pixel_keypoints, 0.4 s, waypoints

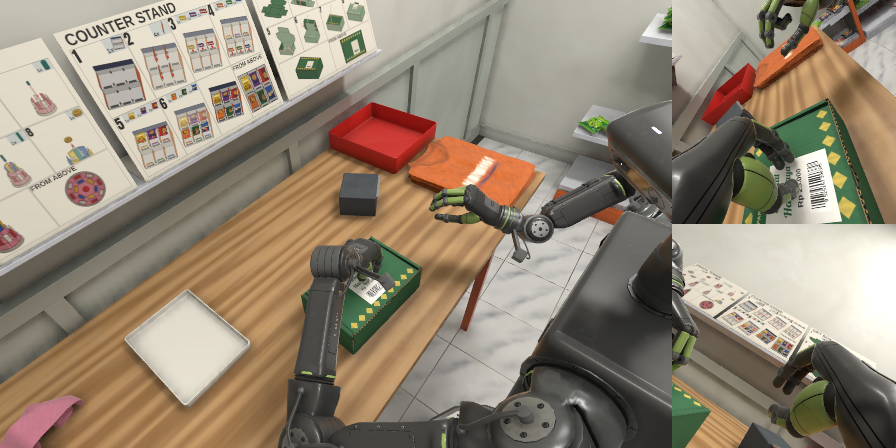R 247 -31 942, -83 12 54, -45 -73 -53, 18, tips 15 31 125, 24 63 125, 6 63 125, -10 40 66, -21 39 60. L 78 118 906, 12 61 78, -46 73 -50, 18, tips 15 -32 124, 23 -65 125, 6 -64 125, -10 -41 66, -21 -39 60. Base. Camera 816, -6 -72 -70

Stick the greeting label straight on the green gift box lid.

R651469500602490502597470498t500500500i500500500m500500500r500500499l500500500 L539544486538599483545574490t504510501i500501500m500500500l500500500 B500500500
